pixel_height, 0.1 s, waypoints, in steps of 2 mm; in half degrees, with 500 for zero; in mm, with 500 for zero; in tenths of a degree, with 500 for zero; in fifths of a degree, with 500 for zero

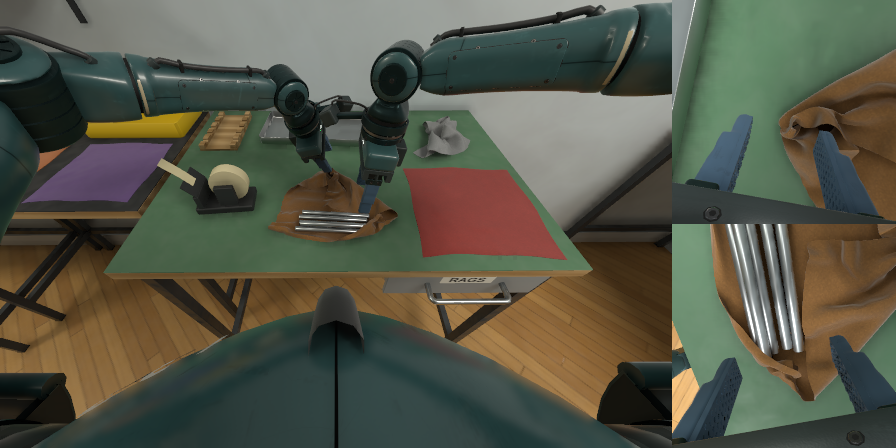R 54 318 348, -13 99 0, 2 1 100, 70. L -23 348 506, 29 88 37, -1 39 -92, 49. Base. Head 0 50. Camera 1226, 0 77 64, 100 0 0

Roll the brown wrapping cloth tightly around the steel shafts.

R364185456500499495505 L317156446494499504510 B500500500 E501500
